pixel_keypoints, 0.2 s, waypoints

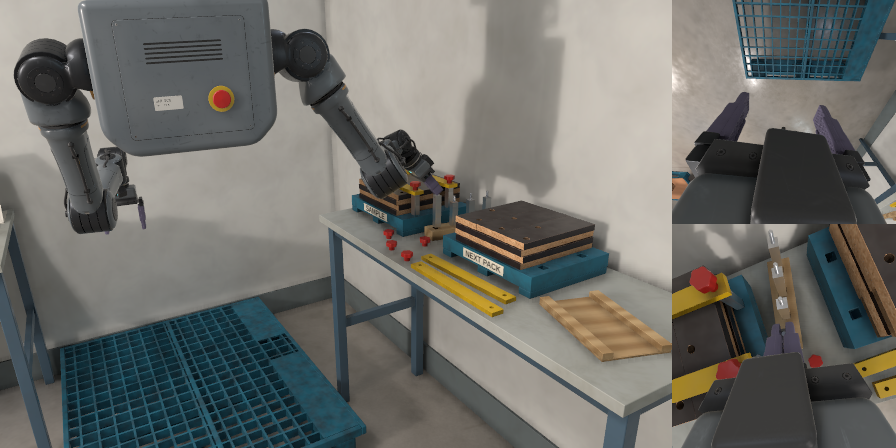R 320 -111 1710, 65 64 41, 28 31 -91, 6. L -636 9 1622, 5 94 34, 95 -15 27, 94. Base. Camera 1501, -5 -94 -34

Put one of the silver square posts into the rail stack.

R578393488599432486602434491 L283446500
